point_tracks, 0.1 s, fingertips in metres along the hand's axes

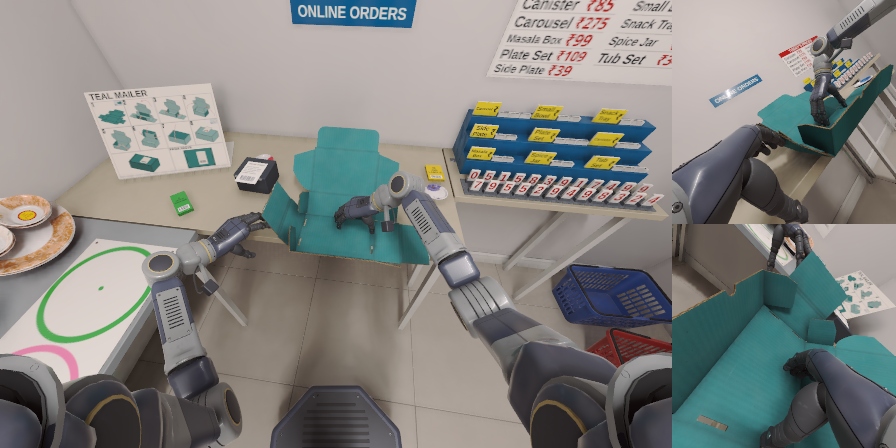R 61 13 779, 1 55 84, -97 -19 14, 90, tips 14 -7 124, 20 98 125, 4 98 125, -13 99 122, -28 99 105. L -213 44 691, 41 15 90, -52 85 9, 91, tips 15 6 125, 21 -98 126, 4 -104 125, -13 -99 122, -27 -98 105. Base. Head 0 50. Camera 1470, 0 -64 -77
0: (356.5, 203.9, 0.678)
1: (371.3, 230.3, 0.771)
2: (337.3, 223.8, 0.786)
3 thumb: (0.014, -0.007, 0.124)
4 index: (0.020, 0.098, 0.125)
5 middle: (0.004, 0.098, 0.125)
6 ring: (-0.013, 0.099, 0.122)
7 little: (-0.028, 0.099, 0.105)
10: (224.8, 233.6, 0.583)
11: (250.0, 255.0, 0.696)
12: (269.3, 221.8, 0.686)
13 thumb: (0.015, 0.006, 0.125)
14 index: (0.021, -0.098, 0.126)
15 middle: (0.004, -0.104, 0.125)
16 ring: (-0.013, -0.099, 0.122)
17 little: (-0.027, -0.098, 0.105)
base: (0.000, 0.000, 0.000)
head: (-0.002, 0.874)

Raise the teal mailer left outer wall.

0: (356.5, 208.5, 0.692)
1: (371.0, 234.1, 0.783)
2: (338.6, 228.2, 0.799)
3 thumb: (0.015, -0.003, 0.125)
4 index: (0.021, 0.097, 0.126)
6 ring: (-0.012, 0.099, 0.122)
7 little: (-0.028, 0.099, 0.106)
10: (227.8, 224.9, 0.571)
11: (250.0, 251.2, 0.681)
12: (273.1, 216.8, 0.676)
13 thumb: (0.015, 0.011, 0.124)
14 index: (0.021, -0.106, 0.124)
15 middle: (0.004, -0.105, 0.126)
16 ring: (-0.013, -0.105, 0.122)
17 little: (-0.028, -0.103, 0.102)
